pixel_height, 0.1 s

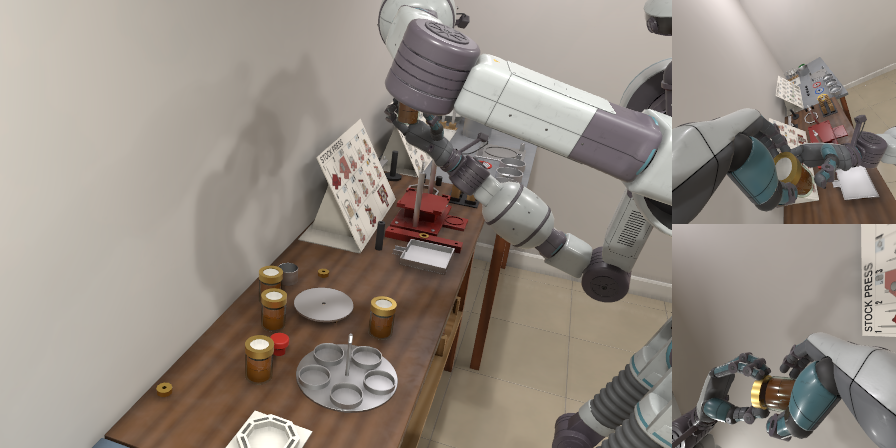R 215 419 1535, -45 -71 -55, -77 -1 64, 75, tips 21 10 153, 34 105 155, 9 105 155. L 210 362 1527, -2 100 3, -5 3 -100, 49, tips 20 -22 153, 34 -91 155, 9 -92 155. Base. Camera 862, 3 43 90, 100 -7 0

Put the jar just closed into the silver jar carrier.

R411110444500500500499t500500500i500500500m500500500 L412087501500500500485t505465491i497517496m499516495 B500500500
